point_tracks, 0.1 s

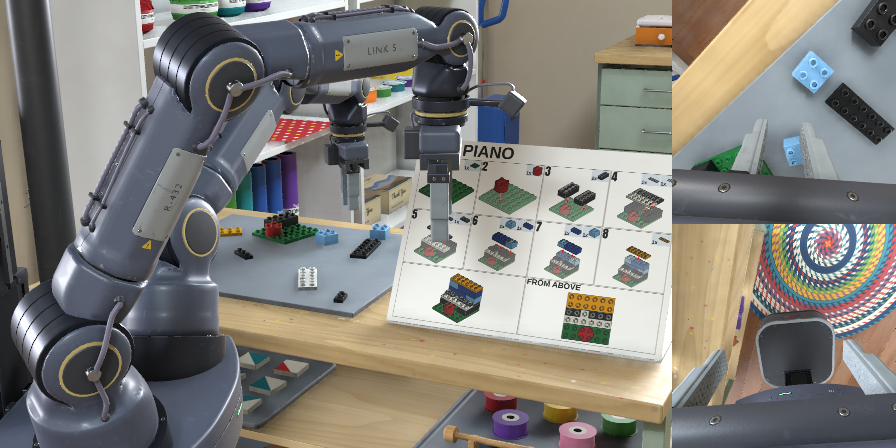R 131 -8 1385, 3 96 28, -13 28 -95, 110. L 28 -44 2153, 3 96 28, 26 26 -93, 30. Base. Camera 642, -3 -96 -28
0: (440.2, 121.1, 1.352)
1: (442.9, 202.9, 1.447)
2: (438.5, 231.8, 1.323)
10: (347.5, 138.9, 2.119)
11: (353.1, 203.3, 2.129)
12: (345.8, 197.0, 2.176)
base: (0.000, 0.000, 0.000)

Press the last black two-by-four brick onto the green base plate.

0: (440.2, 121.2, 1.352)
1: (442.9, 203.0, 1.447)
2: (438.6, 231.9, 1.323)
10: (379.0, 141.8, 2.096)
11: (381.6, 207.1, 2.105)
12: (379.1, 200.2, 2.154)
base: (0.000, 0.000, -0.001)
